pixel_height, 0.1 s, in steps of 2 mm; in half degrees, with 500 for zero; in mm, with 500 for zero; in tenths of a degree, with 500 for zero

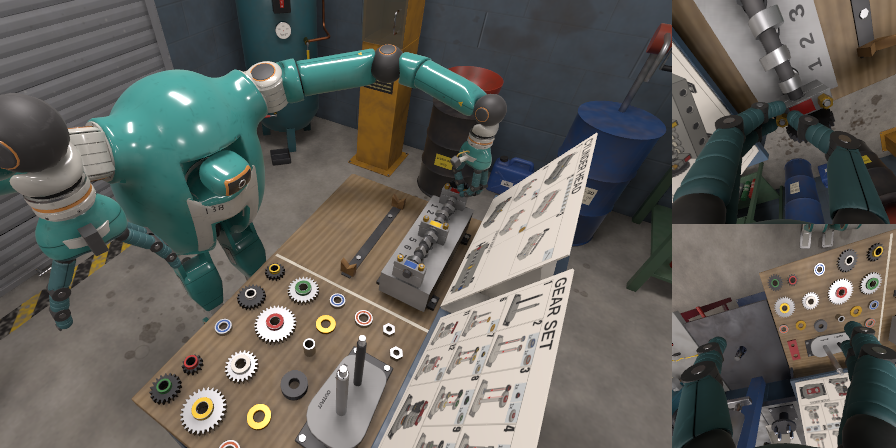R -291 424 315, 0 100 0, 69 0 72, 126, tips 0 -75 146, 12 74 147, -12 74 147. L 357 654 812, -1 100 -1, -48 0 88, 5, tips 0 12 145, 12 -6 146, -12 -14 147. Base. Camera 1629, 1 70 72, 100 -1 0

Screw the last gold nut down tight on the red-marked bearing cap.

R119284603 L463188487500524500495t500490496i500506497m500510496 B500500500
